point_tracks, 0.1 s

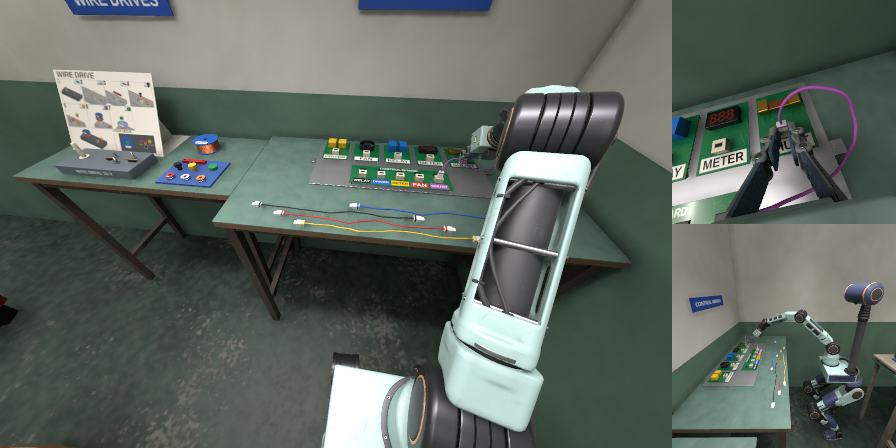R 473 -244 805, 10 0 99, 99 9 -10, 15. Base. Camera 1288, 0 -69 -73
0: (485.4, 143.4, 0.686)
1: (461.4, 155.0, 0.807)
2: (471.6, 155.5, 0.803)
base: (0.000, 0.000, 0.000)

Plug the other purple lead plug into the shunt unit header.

0: (485.4, 143.4, 0.686)
1: (459.5, 154.8, 0.808)
2: (473.5, 155.7, 0.803)
